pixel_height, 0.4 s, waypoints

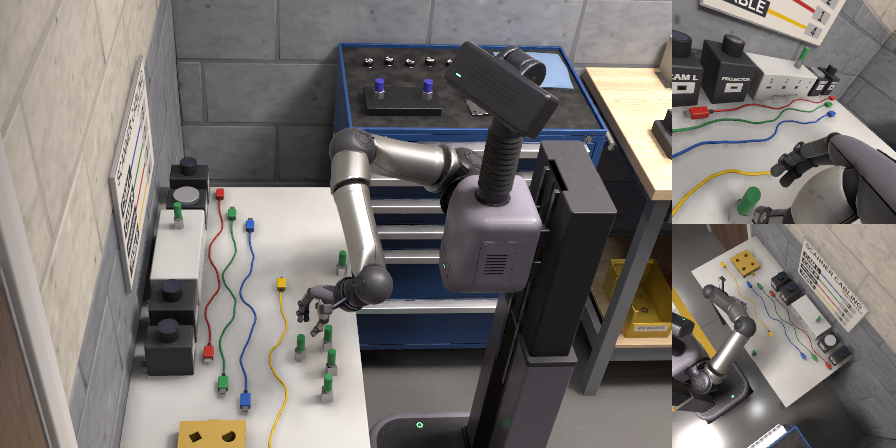R 8 1211 1140, -31 94 -17, -49 0 87, 29, tips 12 19 104, 20 60 106, 5 60 105, -8 34 55. Base. Camera 1311, 3 64 77, 100 -5 0

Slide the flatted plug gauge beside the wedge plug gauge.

R300339055500500500501t500500500i500500500m500500500r500500500 B500500500
